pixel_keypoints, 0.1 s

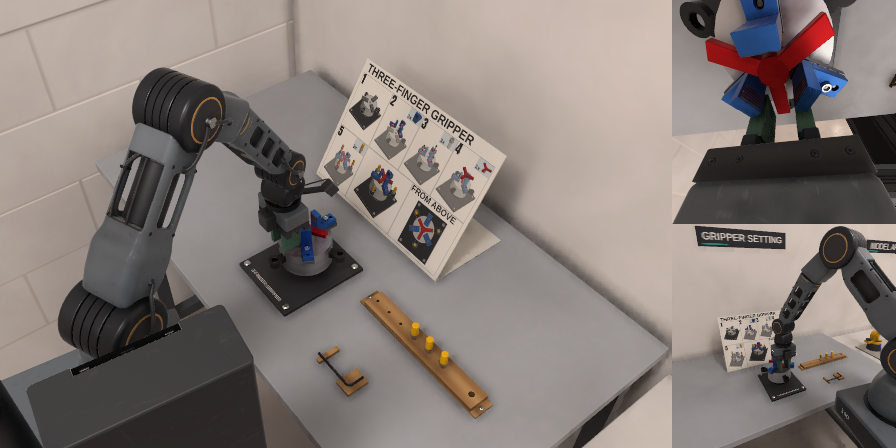R -100 28 1435, 0 70 72, 61 57 -55, 26. Base. Camera 1162, -1 -70 -72

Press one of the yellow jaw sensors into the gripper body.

R445445492 B500500500
